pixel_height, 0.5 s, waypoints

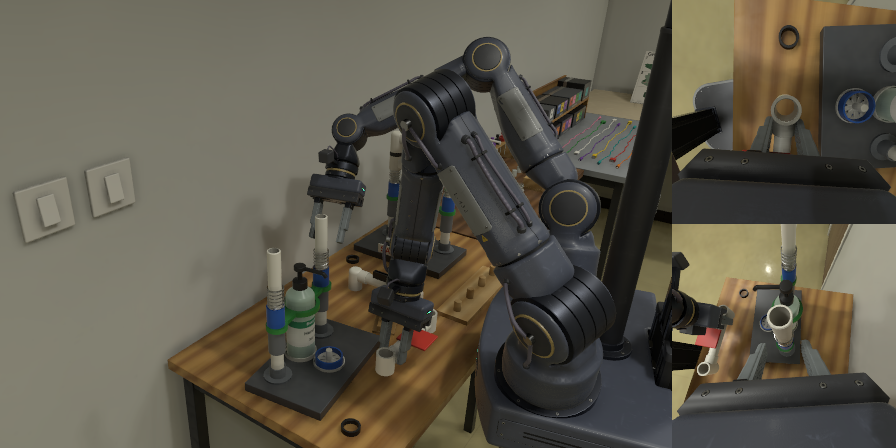R -11 548 1111, -21 82 -53, -93 0 36, 49. L 119 711 930, -12 98 -17, -81 0 58, 30. Base. Camera 791, 1 43 90, 100 -1 0

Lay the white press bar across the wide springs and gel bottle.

R342234164542472489503 L338267258499491500488 B500500500
